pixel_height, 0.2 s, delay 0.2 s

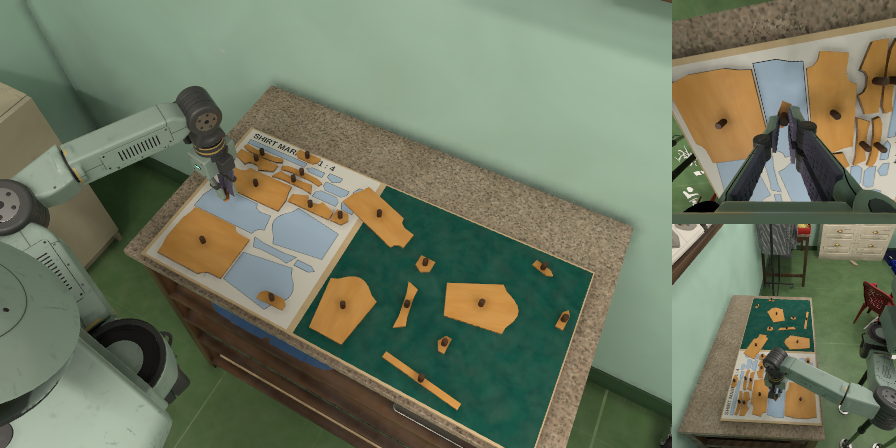R -269 958 727, 0 100 0, 63 0 78, 11. Base. Camera 1042, -1 84 55, 100 2 0

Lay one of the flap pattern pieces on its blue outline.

R251179088500577500489 B500500500
